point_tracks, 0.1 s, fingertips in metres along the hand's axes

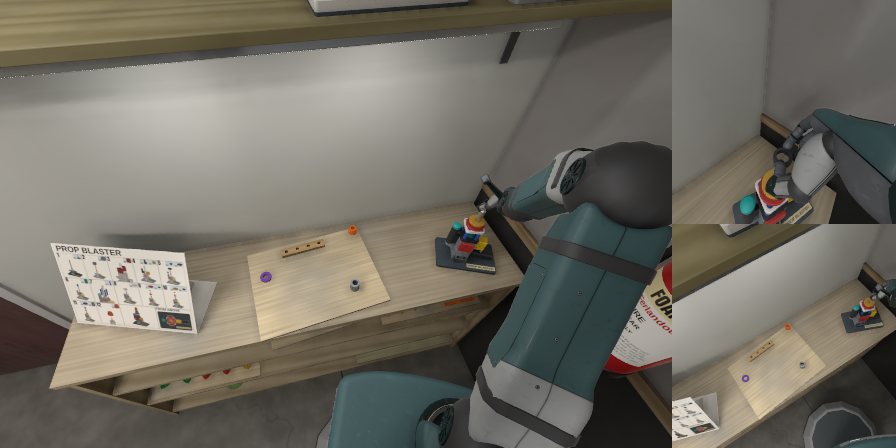R 452 -59 877, -24 19 95, 87 -39 30, 13, tips 17 27 106, 17 65 108, 6 44 67. Base. Head 11 51. Camera 927, 0 -63 -78
0: (519.0, 191.6, 0.763)
1: (481.4, 205.5, 0.872)
2: (489.3, 201.4, 0.882)
3 thumb: (0.017, 0.027, 0.106)
4 index: (0.017, 0.065, 0.108)
5 middle: (0.006, 0.044, 0.067)
base: (0.000, 0.000, 0.000)
head: (0.189, 0.895)

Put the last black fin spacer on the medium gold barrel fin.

0: (518.6, 193.0, 0.766)
1: (481.5, 206.2, 0.875)
2: (488.8, 202.4, 0.884)
4 index: (0.018, 0.062, 0.107)
5 middle: (0.006, 0.045, 0.067)
